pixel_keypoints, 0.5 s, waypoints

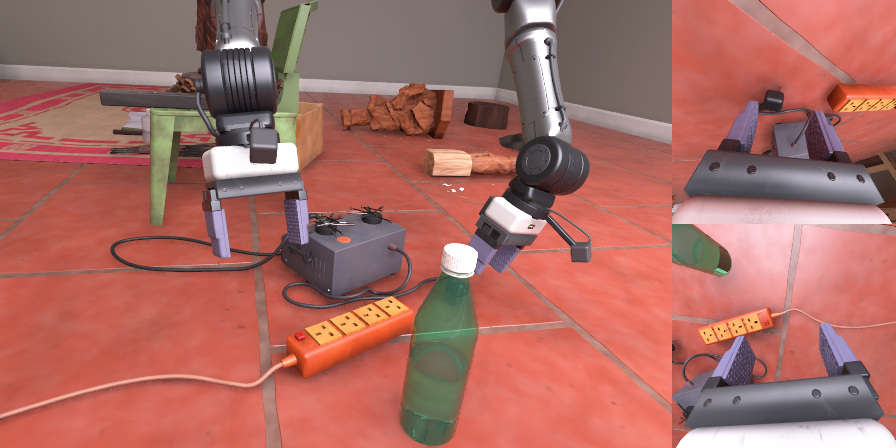R -85 17 485, 11 99 10, -87 14 -47, 80. L 239 59 684, -41 82 41, -75 -4 -66, 60. Base. Camera 403, 6 -92 -39

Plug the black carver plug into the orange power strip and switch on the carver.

R413362505465510505382531505 L674500567620586555644587553
